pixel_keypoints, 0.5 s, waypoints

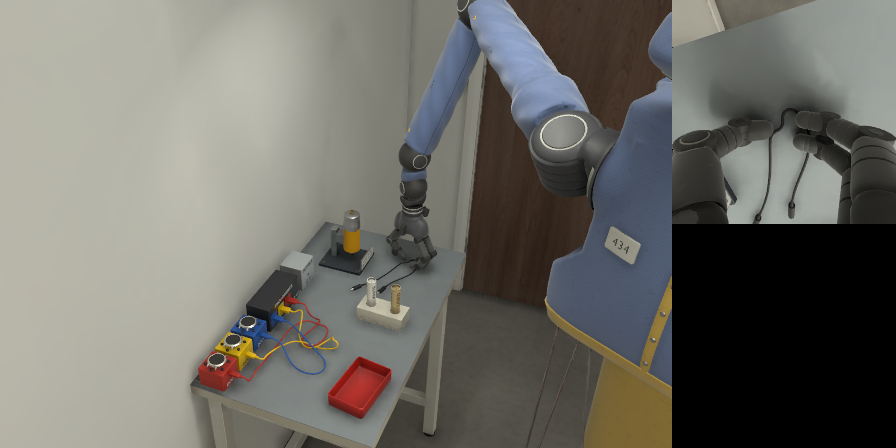R 222 114 2096, 1 83 55, 74 36 -56, 24, tips 0 -25 159, 15 23 160, -15 22 160. Base. Camera 1243, -2 -84 -54

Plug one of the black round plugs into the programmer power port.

R571491485562536487577547484t500500500i500499500m500501501 B500500499
